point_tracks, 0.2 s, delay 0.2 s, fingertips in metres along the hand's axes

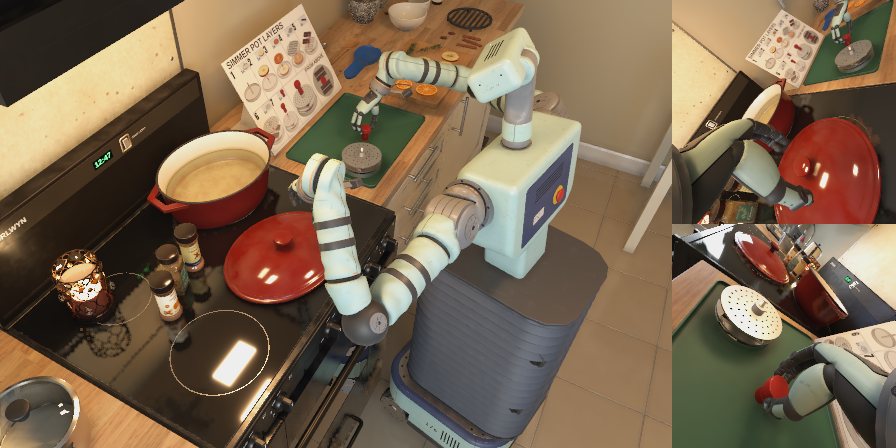R 89 -289 1742, 0 70 71, -86 37 -36, 27, tips 13 18 105, 21 58 105, 5 58 105. L -66 -28 1274, -1 70 71, 54 60 -59, 62, tips 13 -2 104, 20 -77 106, 5 -76 105. Base. Camera 1996, 1 -70 -71
0: (366.2, 92.5, 1.656)
1: (371.1, 124.5, 1.751)
2: (357.9, 129.3, 1.733)
3 thumb: (0.013, 0.018, 0.105)
4 index: (0.021, 0.058, 0.105)
5 middle: (0.005, 0.058, 0.105)
10: (303.4, 168.3, 1.189)
11: (314.9, 221.4, 1.250)
12: (295.8, 199.4, 1.298)
13 thumb: (0.013, -0.002, 0.104)
14 index: (0.020, -0.077, 0.106)
15 middle: (0.005, -0.076, 0.105)
base: (0.000, 0.000, 0.000)

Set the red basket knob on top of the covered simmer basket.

0: (366.5, 81.6, 1.624)
1: (368.8, 115.7, 1.715)
2: (360.7, 118.8, 1.703)
3 thumb: (0.014, 0.039, 0.099)
4 index: (0.019, 0.049, 0.102)
5 middle: (0.005, 0.050, 0.102)
13 thumb: (0.013, -0.001, 0.105)
15 middle: (0.005, -0.077, 0.105)
